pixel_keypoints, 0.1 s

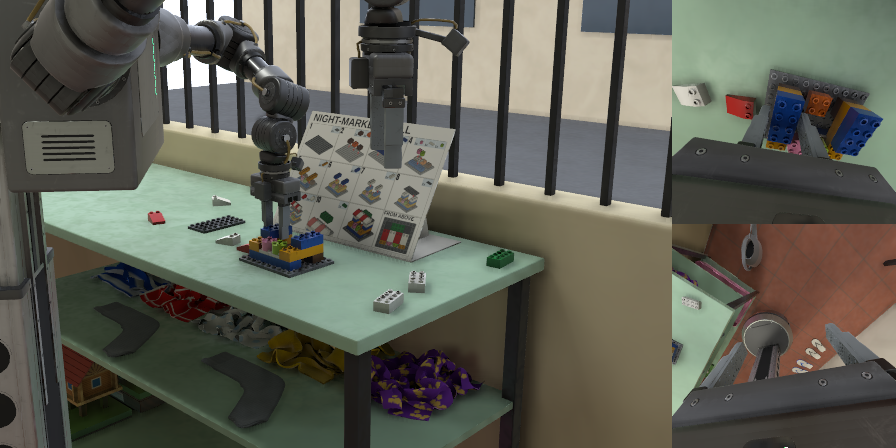R 62 -94 1045, 0 96 27, 9 27 -96, 110. L -129 15 1783, 0 96 28, 71 20 -68, 39. Base. Camera 560, 0 -96 -27

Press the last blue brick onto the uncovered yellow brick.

R549242500 L438428500450513499430504501 B500500500
